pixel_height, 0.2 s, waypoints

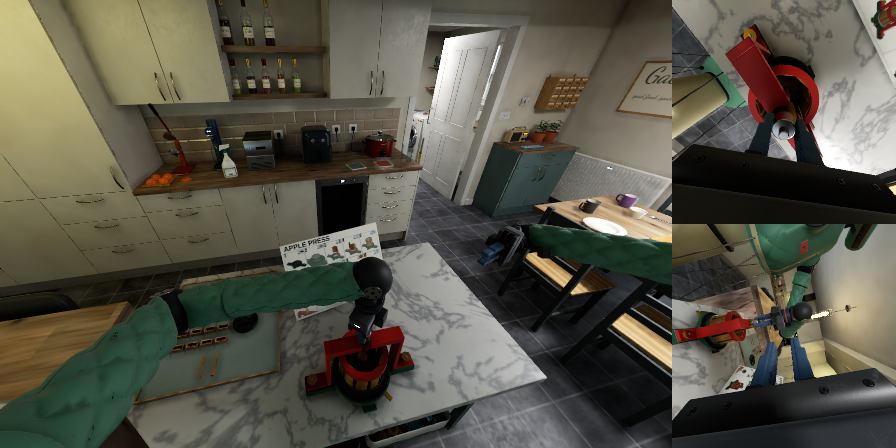R 419 445 486, -87 0 -50, 0 -100 0, 20. L 74 580 342, 0 100 0, 53 0 85, 29. Base. Camera 824, 0 56 83, 100 0 0

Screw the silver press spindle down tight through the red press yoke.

R484256379500499500500 L364332244500604500471 B500500500
